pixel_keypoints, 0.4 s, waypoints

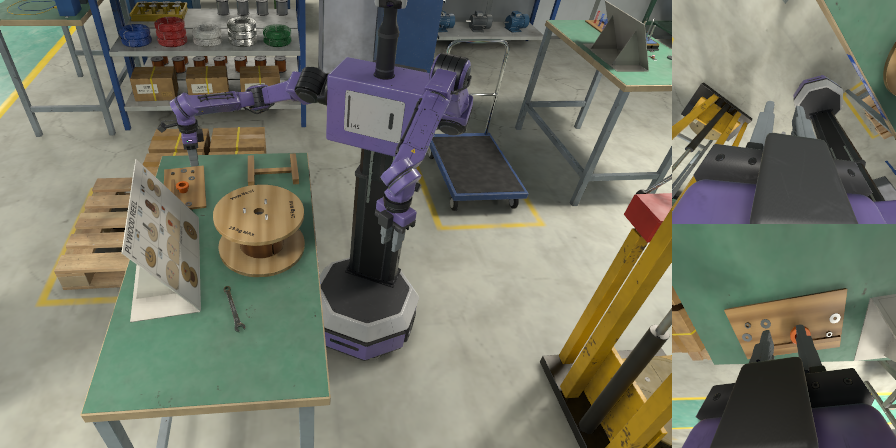R -514 -233 1762, -3 76 65, 25 64 -73, 34. L 145 47 1275, -3 76 65, -66 -51 55, 28. Base. Camera 1981, 3 -75 -66

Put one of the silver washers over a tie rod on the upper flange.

R349375543354411541355422541 L559472500 B500500500
